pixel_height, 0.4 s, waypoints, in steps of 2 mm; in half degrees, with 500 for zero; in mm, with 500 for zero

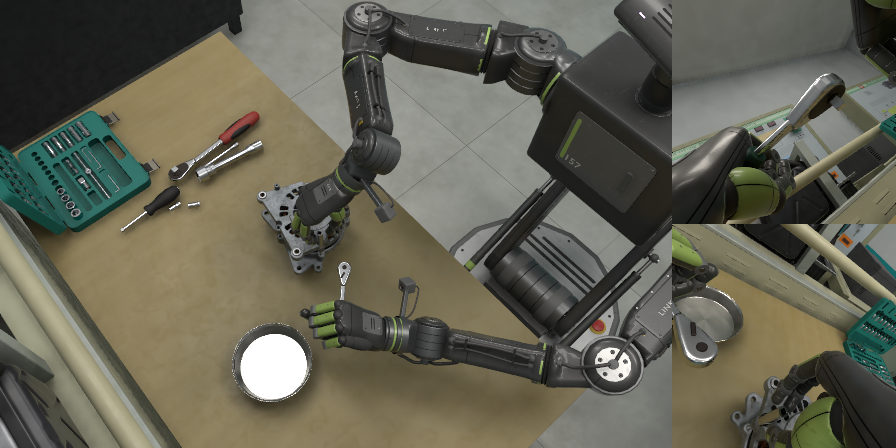R -37 1071 558, -1 100 -2, -95 -2 -31, 20, tips 14 30 124, 24 64 125, 6 65 125, -10 41 66, -21 39 59. L -66 1055 372, -94 34 -4, 34 94 -7, 0, tips 26 -67 106, 21 -44 62, 5 -40 64, -10 -36 59, -18 -33 50. Camera 1968, -1 88 47, 100 1 0

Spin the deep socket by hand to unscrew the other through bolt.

R320233448500570499501t500500500i500501500m500500500r500500500l501500499 L302324457500500500500t501483485i499505499m500500499r499498498l502497499
